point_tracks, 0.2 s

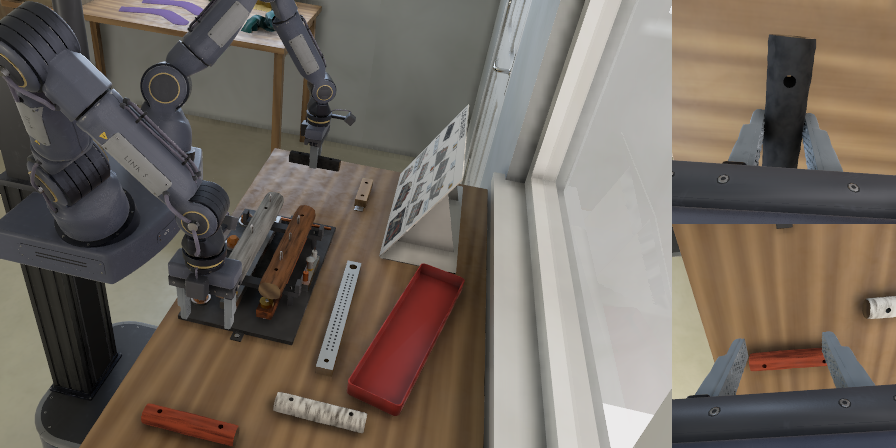R -223 158 1030, -10 81 58, 97 20 -12, 68. L -60 -182 1696, -10 81 58, -22 55 -81, 33. Base. Camera 910, 9 -81 -58
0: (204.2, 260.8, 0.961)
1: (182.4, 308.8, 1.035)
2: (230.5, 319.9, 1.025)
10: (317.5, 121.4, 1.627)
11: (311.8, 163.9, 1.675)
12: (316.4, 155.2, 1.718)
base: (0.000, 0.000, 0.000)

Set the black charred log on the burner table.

0: (204.0, 261.0, 0.960)
1: (182.3, 308.8, 1.035)
2: (230.3, 320.0, 1.025)
10: (316.3, 134.5, 1.650)
11: (312.3, 173.3, 1.711)
12: (314.0, 169.8, 1.728)
